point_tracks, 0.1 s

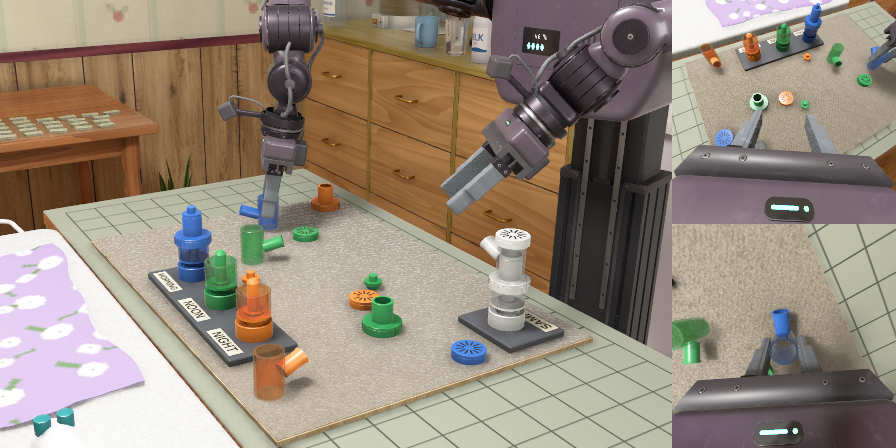R -109 -29 1411, -18 93 32, -11 -34 93, 33. L 150 -37 1100, -72 65 25, 1 -35 94, 58. Base. Camera 1371, 1 -94 -35
0: (279.1, 133.3, 1.372)
1: (267.8, 210.5, 1.386)
2: (266.6, 199.7, 1.436)
10: (528.3, 128.3, 1.070)
11: (450.9, 183.7, 1.136)
12: (458.5, 203.3, 1.063)
base: (0.000, 0.000, 0.000)

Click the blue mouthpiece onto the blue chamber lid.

0: (277.7, 122.5, 1.363)
1: (266.8, 199.5, 1.381)
2: (264.9, 190.9, 1.421)
